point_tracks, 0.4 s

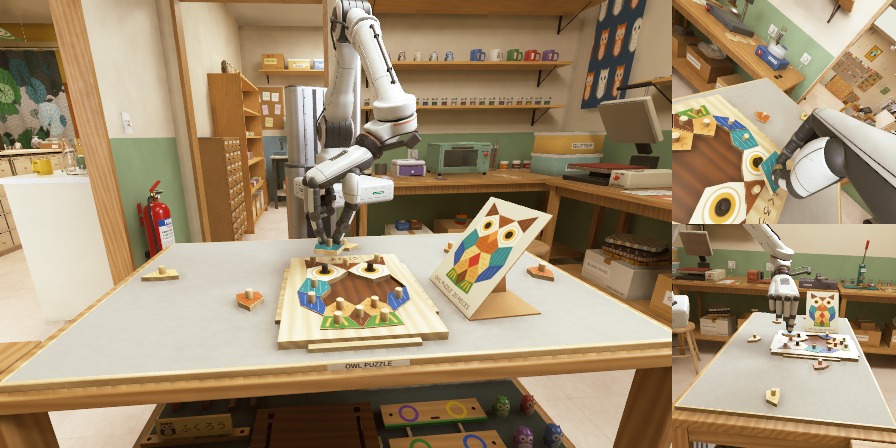R -17 24 656, -8 97 23, -96 -1 -29, 1, tips 21 48 177, 23 78 178, 9 63 92, -14 60 82, -31 58 74. Base. Camera 1119, -1 -96 -27
0: (331.1, 177.1, 0.629)
1: (331.8, 234.3, 0.659)
2: (322.2, 234.3, 0.653)
3: (0.021, 0.048, 0.177)
4: (0.023, 0.078, 0.178)
5: (0.009, 0.063, 0.092)
6: (-0.014, 0.060, 0.082)
7: (-0.031, 0.058, 0.074)
base: (0.000, 0.000, 0.000)

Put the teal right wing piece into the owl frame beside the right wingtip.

0: (369.6, 180.7, 0.580)
1: (369.0, 243.0, 0.606)
2: (362.0, 244.2, 0.592)
3: (0.022, 0.055, 0.174)
4: (0.024, 0.072, 0.176)
5: (0.009, 0.062, 0.093)
6: (-0.015, 0.060, 0.082)
7: (-0.030, 0.058, 0.075)
